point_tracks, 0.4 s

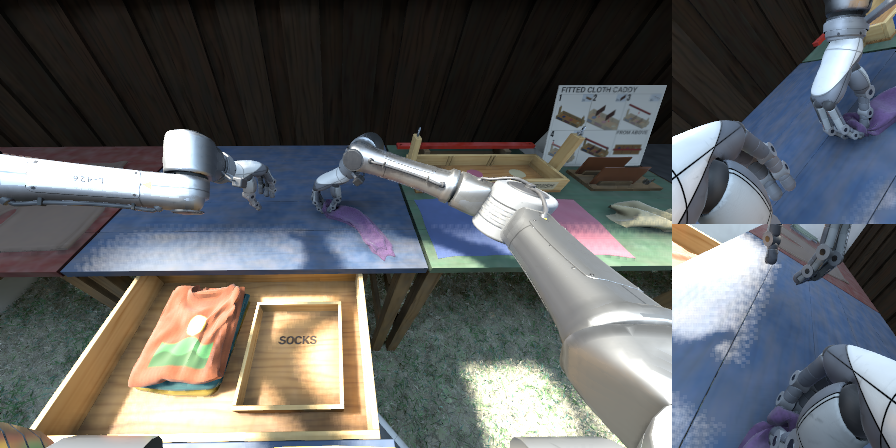R -27 -48 729, 1 74 67, -97 -15 17, 4, tips 18 46 131, 24 65 134, 6 67 134, -11 65 131. L -200 -69 620, 4 63 77, -36 73 -58, 35, tips 14 -25 135, 25 -76 136, 6 -76 135, -12 -77 132. Base. Head 0 45. Camera 1301, 0 -70 -71
0: (325.3, 175.5, 0.648)
1: (330.1, 208.6, 0.727)
2: (323.0, 207.6, 0.731)
3: (0.018, 0.046, 0.131)
4: (0.024, 0.065, 0.134)
5: (0.006, 0.067, 0.134)
6: (-0.011, 0.065, 0.131)
10: (248.1, 161.6, 0.528)
11: (257.3, 205.0, 0.605)
12: (268.2, 191.7, 0.636)
13: (0.014, -0.025, 0.135)
14: (0.025, -0.076, 0.136)
15: (0.006, -0.076, 0.135)
16: (-0.012, -0.077, 0.132)
base: (0.000, 0.000, 0.000)
head: (0.002, 0.786)

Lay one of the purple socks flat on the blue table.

0: (326.5, 175.6, 0.648)
1: (330.6, 208.7, 0.726)
2: (324.7, 207.8, 0.730)
3: (0.018, 0.052, 0.129)
4: (0.023, 0.059, 0.133)
5: (0.006, 0.063, 0.134)
6: (-0.011, 0.064, 0.131)
10: (248.2, 161.6, 0.528)
11: (257.3, 205.0, 0.604)
12: (268.3, 191.7, 0.636)
head: (-0.001, 0.784)
